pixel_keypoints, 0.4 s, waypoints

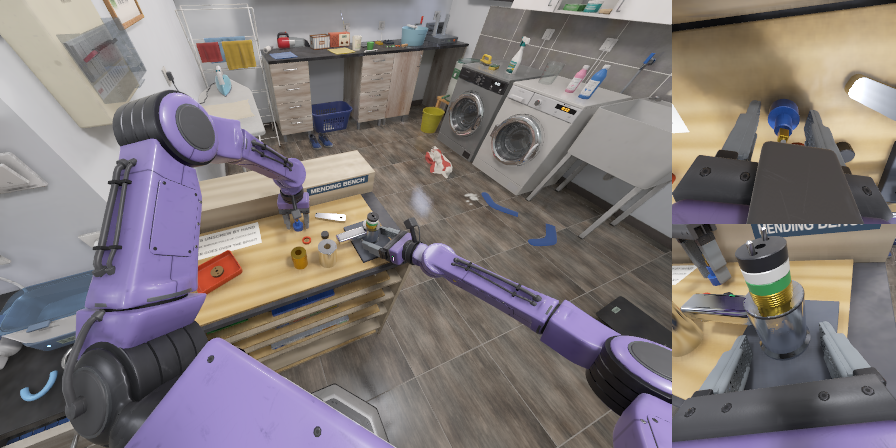R 127 46 727, -63 -23 74, 73 -51 46, 78. L -133 0 780, -1 67 74, 100 -5 5, 54. Base. Head 26 48. Camera 611, 0 -67 -74

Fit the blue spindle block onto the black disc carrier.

R569540516528537517546513516 L457462511 B500500500
